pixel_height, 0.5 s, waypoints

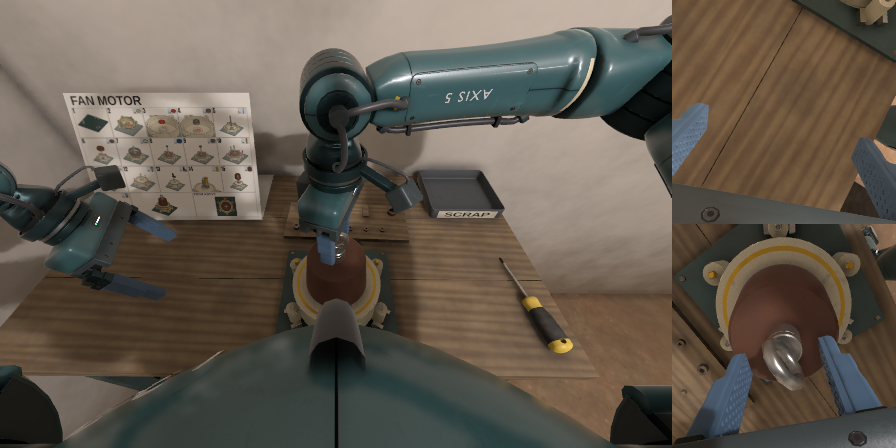R -1 299 230, 0 100 0, -36 0 -93, 52. L -290 351 227, 44 89 11, 28 -2 -96, 110. Base. Head 0 49. Camera 491, 0 75 66, 100 0 0

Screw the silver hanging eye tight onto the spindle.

R335240190500500500460 L160260141500500501500 B500500500
